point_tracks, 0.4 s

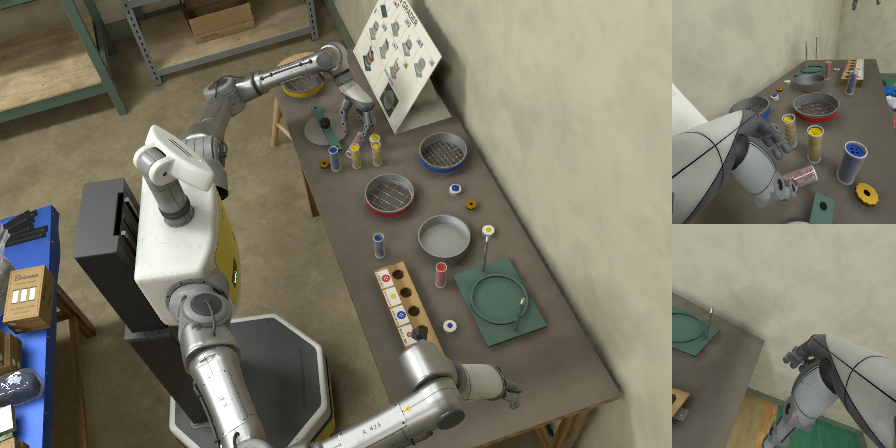R 276 334 1321, 10 57 81, 99 -14 -2, 104, tips 9 -10 133, 25 112 135, 7 113 135, -11 113 131. L 58 -282 2067, -11 85 52, -89 -32 33, 39, tips 14 -23 134, 26 -78 135, 7 -78 135, -11 -44 71. Base. Camera 1597, -10 -57 -81
0: (481.6, 370.4, 1.223)
1: (445.3, 399.2, 1.322)
2: (508.6, 390.7, 1.320)
3: (0.009, -0.010, 0.133)
4: (0.025, 0.112, 0.135)
5: (0.007, 0.113, 0.135)
6: (-0.011, 0.113, 0.131)
10: (358.9, 92.9, 2.005)
11: (345.2, 127.6, 2.077)
12: (362.7, 132.9, 2.058)
13: (0.014, -0.023, 0.134)
14: (0.026, -0.078, 0.135)
15: (0.007, -0.078, 0.135)
16: (-0.011, -0.044, 0.071)
base: (0.000, 0.000, 0.000)

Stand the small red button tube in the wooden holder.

0: (481.7, 370.4, 1.224)
1: (445.4, 399.2, 1.323)
2: (508.7, 390.7, 1.320)
10: (359.8, 98.8, 2.025)
11: (346.2, 132.9, 2.098)
12: (363.5, 138.2, 2.078)
